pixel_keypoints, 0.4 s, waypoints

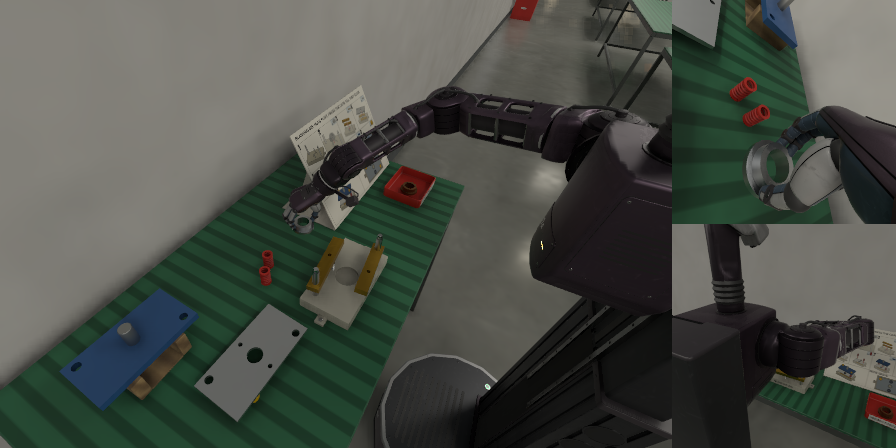R -85 -8 845, -13 57 81, -93 21 -30, 38, tips 12 14 104, 20 65 105, 6 64 105, -8 36 47, -18 35 42. Base. Camera 1493, 5 -72 -69

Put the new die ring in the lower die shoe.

R468447497474490495458496500t502525494i498486497m500489497r500499501l501499501 B500499500
